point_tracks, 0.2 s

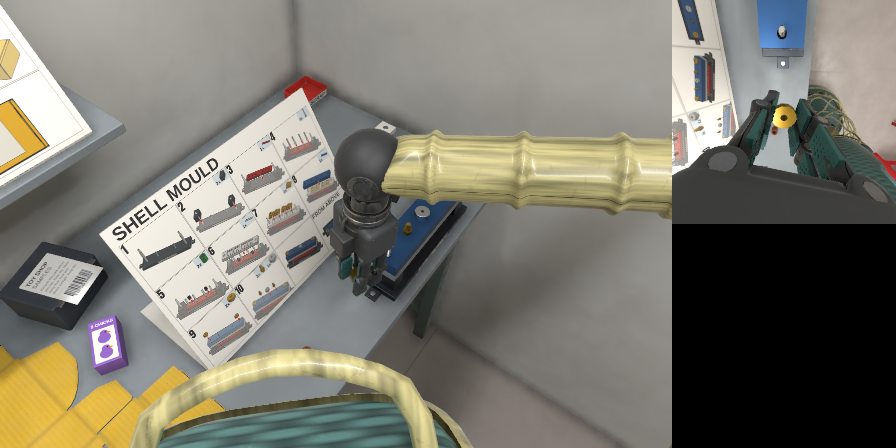R 38 76 753, -1 63 77, 59 63 -50, 25. Camera 778, 0 -63 -78
0: (363.7, 222.9, 0.660)
1: (350.5, 261.9, 0.764)
2: (368.1, 281.2, 0.742)

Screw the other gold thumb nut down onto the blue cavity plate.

0: (374.0, 207.3, 0.663)
1: (358.0, 253.0, 0.761)
2: (378.8, 262.6, 0.750)
